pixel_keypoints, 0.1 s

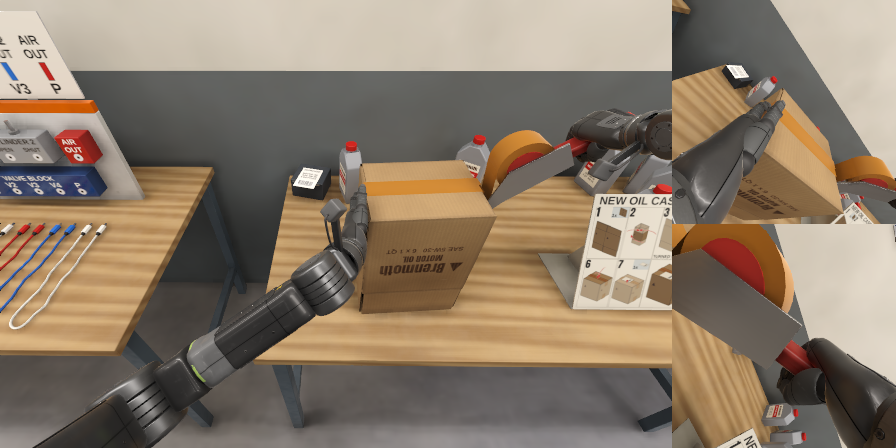R 504 -138 639, 39 33 86, -39 -79 47, 0, tips 21 60 107, 20 39 76, 6 39 66, -9 34 62, -23 33 60. L 114 -16 588, 91 -21 36, 42 43 -80, 32, tips 56 -104 75, 27 -146 93, 4 -156 99, -17 -146 95, -40 -123 85. Base. Head 0 43. Camera 1482, 0 -72 -69

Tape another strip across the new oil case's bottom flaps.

R760348504741407505734397505t504518487i499494497m501502492r501502490l501502496 L503506502568495501554479494t500500500i499502502m501503504r499505506l500500500 B500500500 E499500
